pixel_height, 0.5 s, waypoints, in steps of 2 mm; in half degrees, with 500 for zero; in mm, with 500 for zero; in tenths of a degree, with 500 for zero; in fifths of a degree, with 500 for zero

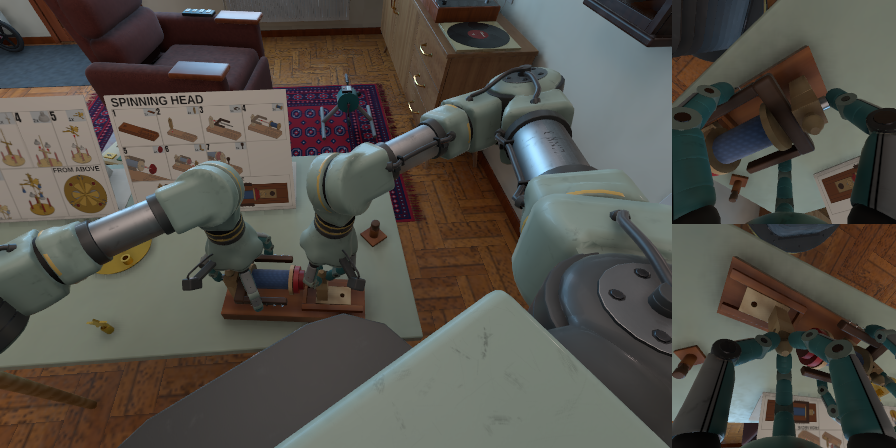R -25 535 295, -14 99 -2, -99 -14 6, 13, tips 0 -13 146, 12 7 146, -13 8 146. L -174 558 301, 0 100 -1, -100 0 3, 109, tips 0 56 147, 58 -31 147, -57 -31 147. Base. Head -32 52. Camera 1429, 0 79 61, 100 0 0

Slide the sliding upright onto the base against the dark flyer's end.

R314273447500500500487t499511495i484493491m516493491 L246276436500500500485t500493500i478506501m521506500 B500500500
